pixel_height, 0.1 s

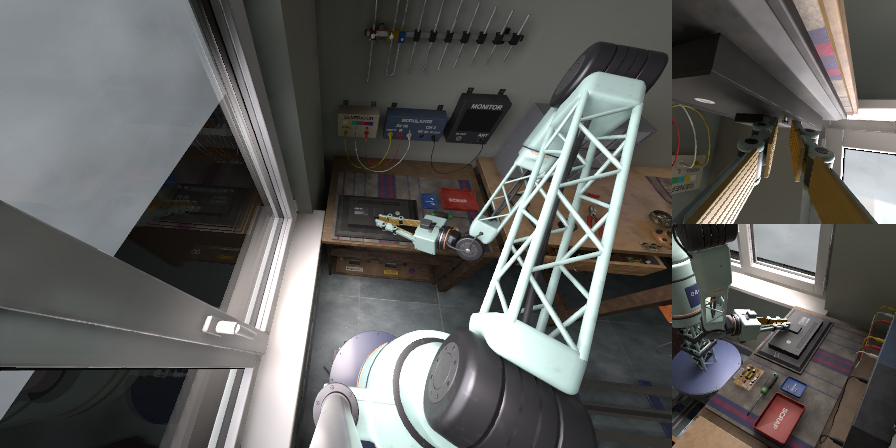R 199 797 527, -76 38 54, -58 0 -81, 18. Camera 882, 0 84 54, 100 0 0

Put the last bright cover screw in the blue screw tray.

R382220085500500500482
